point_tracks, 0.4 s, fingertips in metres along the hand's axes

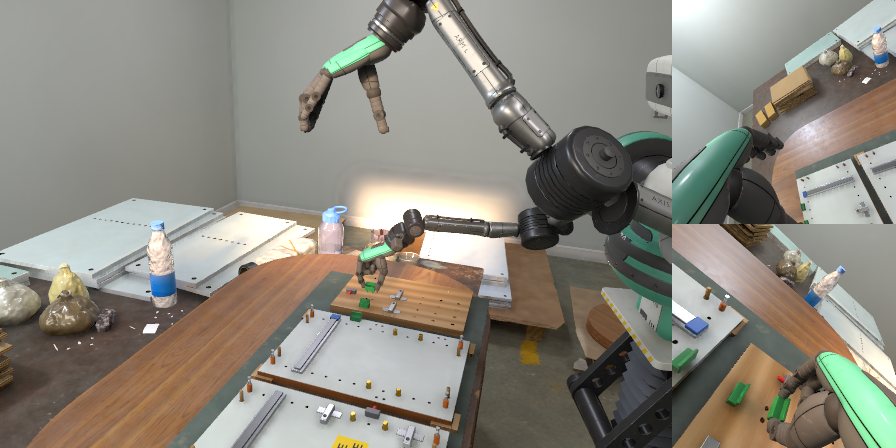R 96 170 1418, -3 94 34, -94 -14 32, 13, tips 15 27 124, 15 65 125, 7 44 65, -10 41 57, -21 41 52. L 15 -156 796, -2 94 33, 99 7 -15, 96, tips 15 12 123, 21 -106 124, 4 -106 125, -13 -107 122, -28 -104 102. Base. Camera 884, 2 -94 -33
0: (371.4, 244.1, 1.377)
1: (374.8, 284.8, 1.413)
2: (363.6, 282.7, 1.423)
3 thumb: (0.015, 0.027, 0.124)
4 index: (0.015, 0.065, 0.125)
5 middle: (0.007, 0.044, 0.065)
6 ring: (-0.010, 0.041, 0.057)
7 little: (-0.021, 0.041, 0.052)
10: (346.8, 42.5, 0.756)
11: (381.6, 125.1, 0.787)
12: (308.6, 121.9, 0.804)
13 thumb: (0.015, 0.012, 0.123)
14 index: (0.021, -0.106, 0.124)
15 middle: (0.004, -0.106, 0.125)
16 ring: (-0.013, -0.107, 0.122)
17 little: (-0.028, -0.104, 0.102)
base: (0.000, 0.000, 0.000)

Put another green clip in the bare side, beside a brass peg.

0: (377.0, 240.9, 1.295)
1: (378.2, 283.8, 1.333)
2: (370.9, 282.4, 1.339)
3 thumb: (0.016, 0.039, 0.121)
4 index: (0.017, 0.054, 0.122)
5 middle: (0.007, 0.045, 0.062)
6 ring: (-0.010, 0.042, 0.057)
7 little: (-0.021, 0.041, 0.051)
10: (347.1, 42.3, 0.755)
11: (381.9, 125.0, 0.787)
12: (308.8, 121.8, 0.804)
